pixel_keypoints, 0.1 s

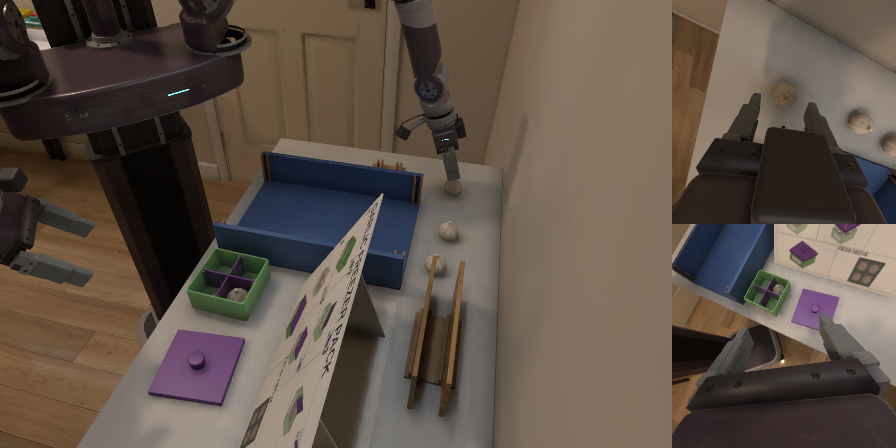R -377 40 725, 65 37 66, 32 66 -68, 94. L 272 -138 1159, 32 71 63, -3 67 -74, 64. Base. Camera 751, -2 -74 -67

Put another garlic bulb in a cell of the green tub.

R157493500248501500245581500 L605351503617429503612399503 B500500500
